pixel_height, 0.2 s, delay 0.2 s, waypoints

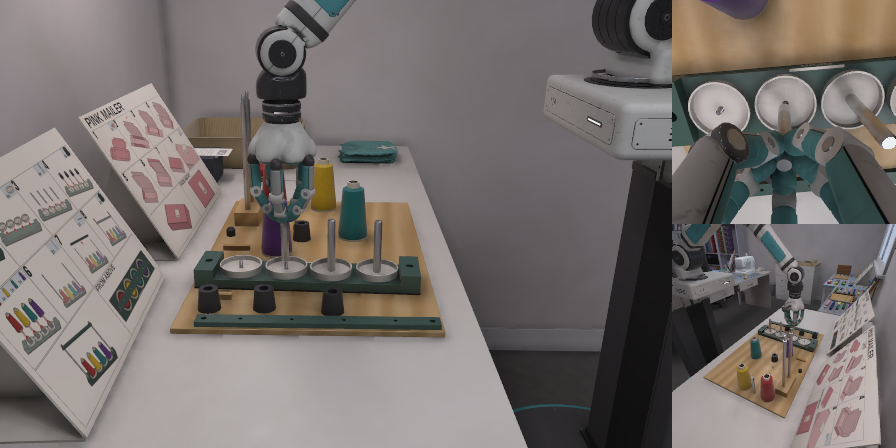R -82 337 961, 0 100 0, 47 0 -88, 8, tips 0 -12 146, 11 -4 147, 7 10 146, -7 10 147, -11 -3 147. Base. Camera 471, 0 35 94, 100 -1 0

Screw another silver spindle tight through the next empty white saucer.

R283215126500500500492t500510494i483505489m491488491r510487490l516506489 B500500500
